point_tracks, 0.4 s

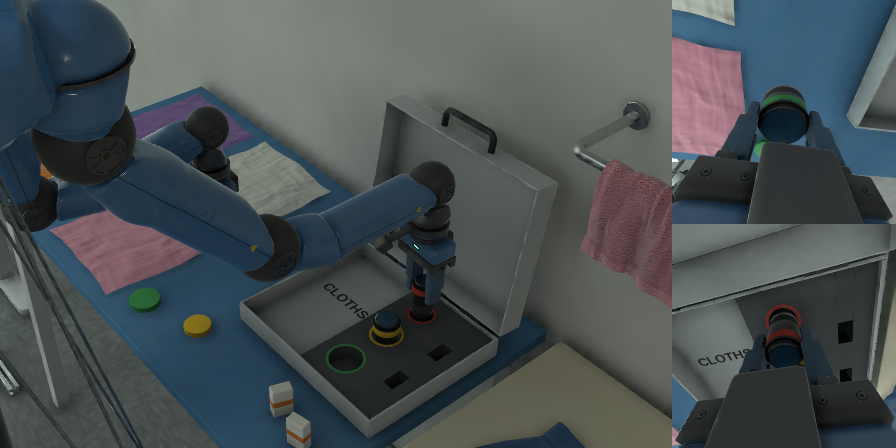R 153 113 1657, 0 79 61, 59 49 -64, 39. L -223 12 1770, 0 79 61, 59 49 -64, 55. Base. Camera 1198, 0 -79 -61
0: (426.8, 233.7, 1.583)
1: (411.8, 278.6, 1.676)
2: (433.6, 296.9, 1.638)
10: (210.7, 176.3, 1.697)
11: (225.9, 239.4, 1.745)
12: (205.5, 219.3, 1.794)
base: (0.000, 0.000, 0.000)

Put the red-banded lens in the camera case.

0: (426.7, 236.0, 1.586)
1: (412.8, 281.5, 1.676)
2: (432.4, 298.0, 1.642)
10: (210.7, 176.1, 1.696)
11: (225.0, 238.4, 1.747)
12: (206.2, 219.7, 1.791)
